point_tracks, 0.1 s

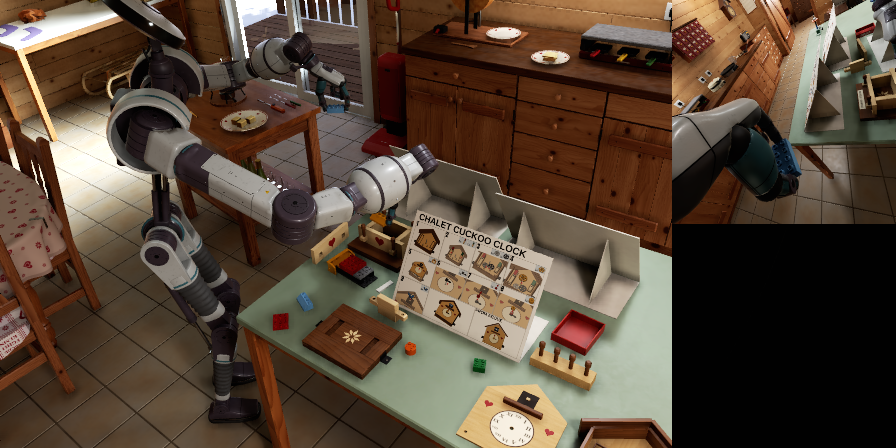R 143 -28 1957, -8 89 46, -63 -40 67, 37, tips 21 18 153, 22 95 155, 9 56 79. L -5 -437 2259, 10 81 58, -98 -1 19, 34, tips 22 -24 153, 21 -101 155, 8 -56 78. Base. Camera 1295, -9 -81 -58
0: (383.6, 180.1, 1.902)
1: (385.4, 217.8, 1.938)
2: (373.4, 211.0, 1.976)
3: (0.021, 0.018, 0.153)
4: (0.022, 0.095, 0.155)
5: (0.009, 0.056, 0.079)
10: (330.3, 74.7, 2.190)
11: (326.6, 105.6, 2.264)
12: (340.9, 105.3, 2.254)
13: (0.022, -0.024, 0.153)
14: (0.021, -0.101, 0.155)
15: (0.008, -0.056, 0.078)
base: (0.000, 0.000, 0.000)

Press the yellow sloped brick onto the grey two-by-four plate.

0: (379.3, 181.1, 1.893)
1: (381.0, 218.1, 1.932)
2: (370.7, 214.0, 1.956)
3: (0.024, 0.057, 0.144)
4: (0.027, 0.058, 0.145)
5: (0.009, 0.056, 0.078)
10: (330.3, 74.7, 2.190)
11: (328.6, 105.6, 2.262)
12: (338.9, 105.3, 2.255)
13: (0.024, -0.060, 0.143)
14: (0.027, -0.064, 0.147)
15: (0.008, -0.055, 0.079)
